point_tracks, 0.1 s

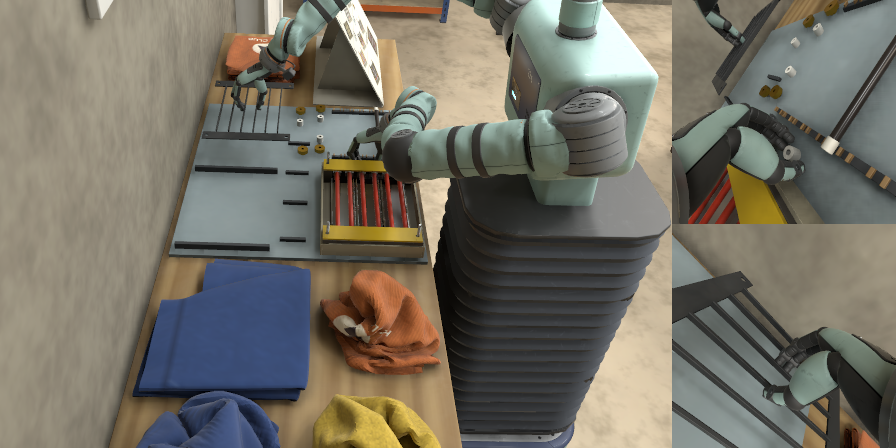R -207 -286 1591, -5 75 66, -100 -4 -3, 25, tips 13 20 104, 20 58 105, 5 58 105. L 72 -144 1549, -5 76 65, 97 20 -16, 23, tips 13 -21 104, 20 -57 105, 5 -57 105. Base. Camera 927, 5 -75 -66
0: (247.7, 59.2, 1.513)
1: (258.9, 105.0, 1.592)
2: (240.2, 104.2, 1.591)
3: (0.013, 0.020, 0.104)
4: (0.020, 0.058, 0.105)
5: (0.005, 0.058, 0.105)
10: (369.7, 118.0, 1.471)
11: (374.4, 163.6, 1.546)
12: (356.5, 160.1, 1.553)
13: (0.013, -0.021, 0.104)
14: (0.020, -0.057, 0.105)
15: (0.005, -0.057, 0.105)
base: (0.000, 0.000, 0.000)

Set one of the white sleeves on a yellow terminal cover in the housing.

0: (247.8, 58.7, 1.511)
1: (255.8, 104.4, 1.591)
2: (243.3, 103.9, 1.590)
3: (0.015, 0.047, 0.094)
4: (0.018, 0.043, 0.100)
5: (0.005, 0.046, 0.101)
10: (369.8, 117.8, 1.471)
11: (372.8, 163.1, 1.546)
12: (358.2, 160.3, 1.552)
13: (0.013, -0.026, 0.104)
14: (0.020, -0.053, 0.105)
15: (0.005, -0.052, 0.105)
